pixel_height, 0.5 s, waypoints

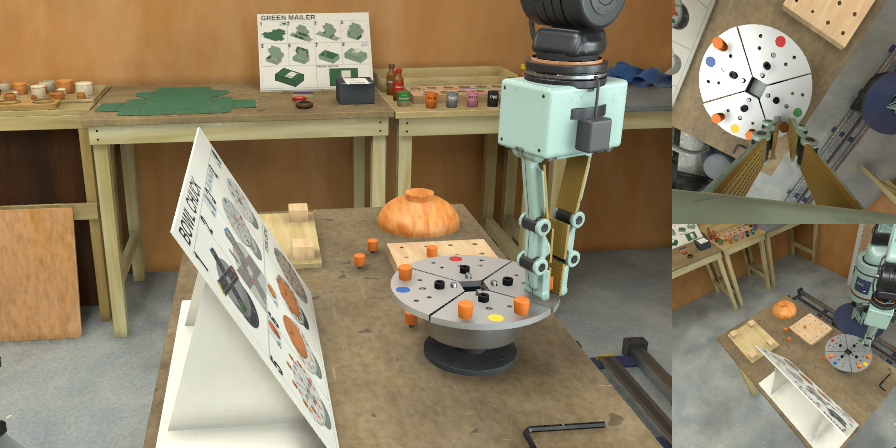R 255 388 891, 0 100 0, 88 0 48, 15. Base. Camera 507, 0 34 94, 100 1 0

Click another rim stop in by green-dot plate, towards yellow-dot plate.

R547274120500500500485 B500500500
